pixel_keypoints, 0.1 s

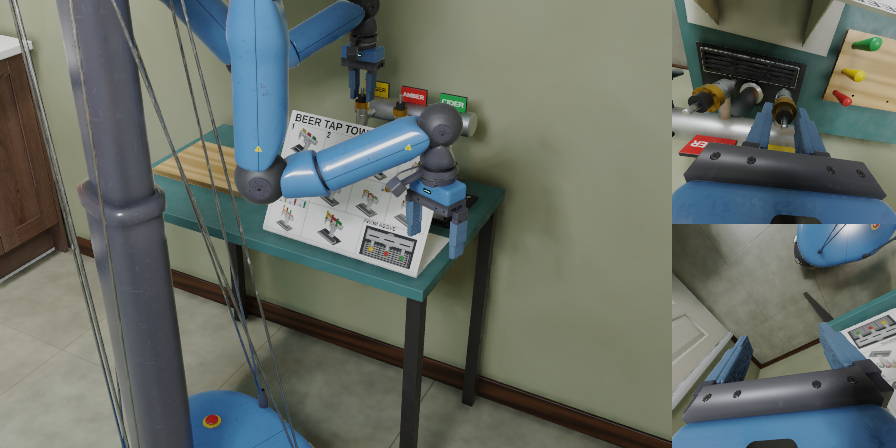R 180 27 1400, 2 86 50, -64 -37 67, 94. L 65 -322 1911, 0 87 50, -87 -25 43, 33. Base. Camera 969, -1 -86 -50

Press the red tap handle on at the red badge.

R600433500 L525233499516301499535307499 B500500500
